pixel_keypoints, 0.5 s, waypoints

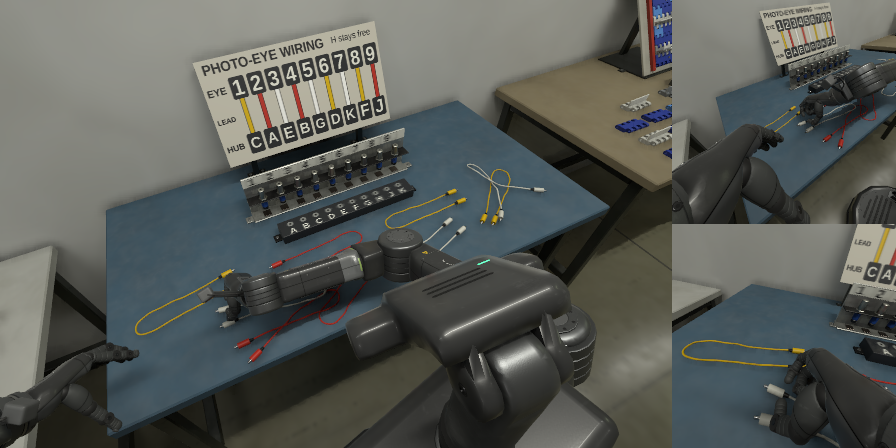R -264 201 864, -39 72 58, -31 -69 65, 12, tips 17 27 107, 17 66 108, 6 43 75, -10 40 66, -21 39 59. L -370 283 615, 52 51 69, 16 73 -67, 96, tips 15 12 123, 21 -106 124, 4 -106 125, -13 -107 122, -28 -104 102. Base. Camera 785, -6 -67 -74

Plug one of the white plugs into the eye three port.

R401573518389630511389617508t500502500i500498500m500501500r499500500l500500500 L214718500 B500500500
